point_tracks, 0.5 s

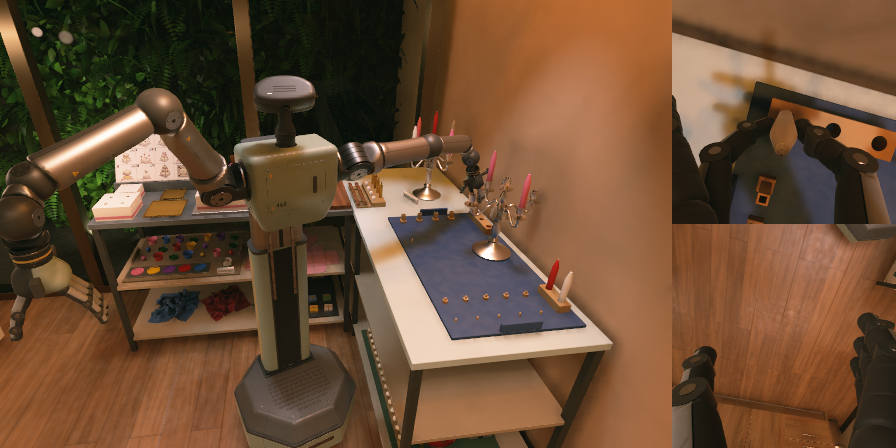R -549 194 790, -1 88 48, 89 -21 40, 126, tips 0 -75 145, 23 74 147, 0 74 147, -23 74 147. L 678 -120 1896, 33 75 58, 33 48 -81, 14, tips 0 17 144, 23 -96 135, 0 -15 146, -23 -96 134. Base. Camera 914, 1 -88 -48
0: (39.2, 271.1, 0.732)
1: (15.9, 332.0, 0.761)
2: (101.5, 309.3, 0.819)
3: (0.000, -0.075, 0.145)
4: (0.023, 0.074, 0.147)
5: (0.000, 0.074, 0.147)
6: (-0.023, 0.074, 0.147)
10: (473.1, 177.6, 1.827)
11: (478.4, 199.6, 1.882)
12: (474.0, 196.5, 1.910)
13: (0.000, 0.017, 0.144)
14: (0.023, -0.096, 0.135)
15: (0.000, -0.015, 0.146)
16: (-0.023, -0.096, 0.134)
base: (0.000, 0.000, 0.000)

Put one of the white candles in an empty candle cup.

0: (38.8, 271.3, 0.732)
1: (15.7, 332.2, 0.761)
2: (101.3, 309.5, 0.819)
10: (474.2, 171.0, 1.812)
11: (478.7, 192.7, 1.873)
12: (476.1, 190.9, 1.889)
13: (0.000, -0.003, 0.134)
14: (0.023, -0.085, 0.142)
15: (0.000, 0.018, 0.128)
16: (-0.023, -0.087, 0.141)
